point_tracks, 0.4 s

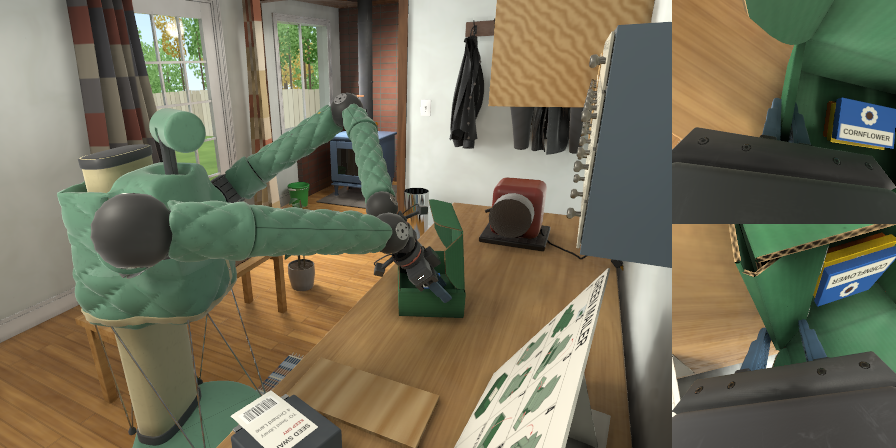R 248 153 1027, 65 64 40, -3 -51 86, 40. L 254 114 1245, 62 76 19, -12 34 -93, 9. Base. Camera 570, -4 -94 -34
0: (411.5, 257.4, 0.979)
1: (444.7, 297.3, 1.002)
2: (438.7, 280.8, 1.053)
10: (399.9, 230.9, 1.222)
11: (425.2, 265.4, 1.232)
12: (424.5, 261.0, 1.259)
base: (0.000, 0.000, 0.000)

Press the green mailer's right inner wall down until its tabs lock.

0: (412.4, 258.7, 0.985)
1: (445.0, 298.2, 1.007)
2: (440.4, 284.9, 1.051)
10: (399.7, 236.5, 1.227)
11: (425.7, 270.0, 1.238)
12: (425.1, 266.1, 1.261)
base: (0.000, 0.000, 0.001)
